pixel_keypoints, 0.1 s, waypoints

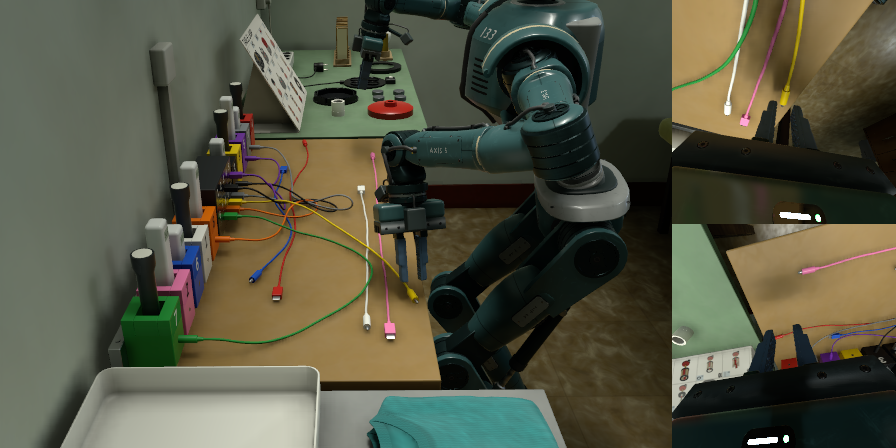R 68 -359 1799, -20 88 43, 1 44 -90, 26. L 129 83 1188, 8 99 11, 98 -10 18, 21. Base. Camera 638, -2 -90 -43

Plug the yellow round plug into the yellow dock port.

R536218500 L569487508586589508563593507 B500500500
